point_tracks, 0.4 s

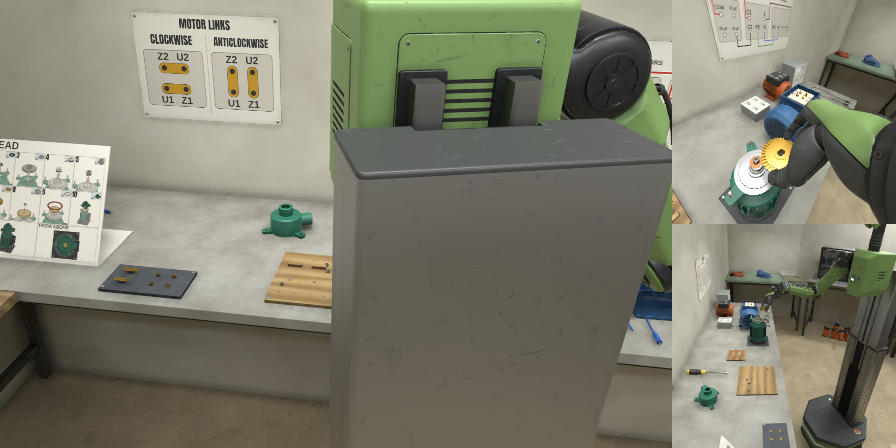R 447 -37 1198, -11 61 78, 98 -8 20, 35, tips 15 12 124, 14 81 125, 6 45 63, -10 43 56. Base. Camera 767, 2 -89 -46
0: (580.6, 163.8, 1.104)
1: (542.8, 205.8, 1.192)
2: (567.4, 203.8, 1.203)
3: (0.015, 0.012, 0.124)
4: (0.014, 0.081, 0.125)
5: (0.006, 0.045, 0.063)
6: (-0.010, 0.043, 0.056)
base: (0.000, 0.000, 0.000)

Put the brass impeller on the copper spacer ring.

0: (580.5, 168.2, 1.108)
1: (545.7, 209.6, 1.197)
2: (563.2, 207.9, 1.205)
3: (0.015, 0.030, 0.122)
4: (0.016, 0.063, 0.123)
